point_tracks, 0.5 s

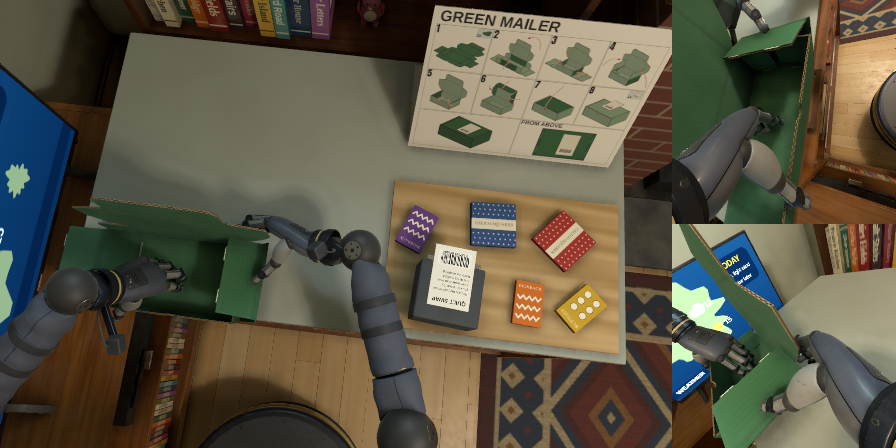R -165 61 994, -77 53 35, -47 -85 24, 80, tips 19 1 126, 20 98 125, 4 96 126, -12 95 122, -28 93 108. L -355 144 1015, -24 39 89, -81 43 -41, 96, tips 17 19 120, 21 -104 125, 9 -110 124, -12 -107 122, -28 -103 103. Base. Camera 1214, 0 -24 -97
0: (294.8, 221.5, 0.952)
1: (258.8, 278.9, 0.982)
2: (235.5, 232.8, 1.006)
3: (0.019, 0.001, 0.126)
4: (0.020, 0.098, 0.125)
5: (0.004, 0.096, 0.126)
6: (-0.012, 0.095, 0.122)
7: (-0.028, 0.093, 0.108)
10: (145.0, 279.9, 0.908)
11: (120.3, 313.2, 0.991)
12: (177.8, 283.7, 1.039)
13: (0.017, 0.019, 0.120)
14: (0.021, -0.104, 0.125)
15: (0.009, -0.110, 0.124)
16: (-0.012, -0.107, 0.122)
17: (-0.028, -0.103, 0.103)
base: (0.000, 0.000, 0.000)

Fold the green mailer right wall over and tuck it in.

0: (294.7, 228.2, 0.960)
1: (252.4, 279.2, 0.990)
2: (235.3, 233.9, 1.012)
3: (0.015, 0.004, 0.126)
4: (0.021, 0.091, 0.126)
6: (-0.012, 0.094, 0.121)
10: (149.1, 277.7, 0.926)
11: (121.6, 312.8, 1.003)
12: (178.1, 284.3, 1.056)
13: (0.015, 0.018, 0.121)
15: (0.004, -0.121, 0.122)
17: (-0.028, -0.104, 0.102)
